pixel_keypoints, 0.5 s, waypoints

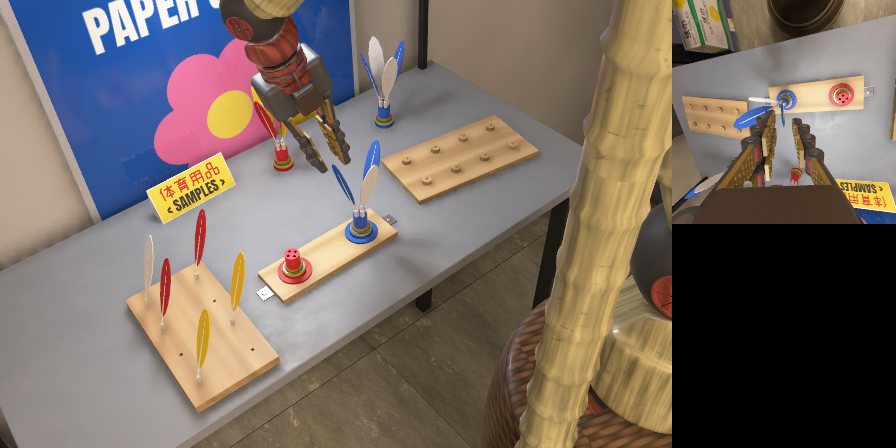R -12 -105 1051, 31 56 77, -80 59 -10, 22. Base. Camera 873, -7 -71 -70

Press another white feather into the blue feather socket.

R440283490486380464460388483 B500500500
